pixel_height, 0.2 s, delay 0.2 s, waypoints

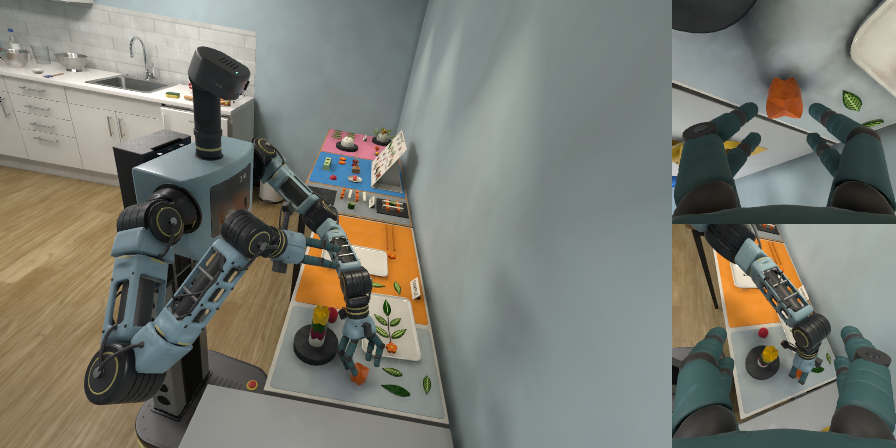R 7 470 642, 50 59 63, 86 -34 -38, 112, tips 19 -66 131, 19 66 131, -19 66 131, -19 -66 131. L 184 764 595, 22 89 -39, 87 0 49, 50, tips 18 33 131, 19 -34 131, -19 -34 131, -19 34 131. Base. Camera 827, 8 51 86, 99 -15 0

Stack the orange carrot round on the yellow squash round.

R308254358500500500500 L358371027500500500479t500488499i500515498m500515498r500485498 B501500500
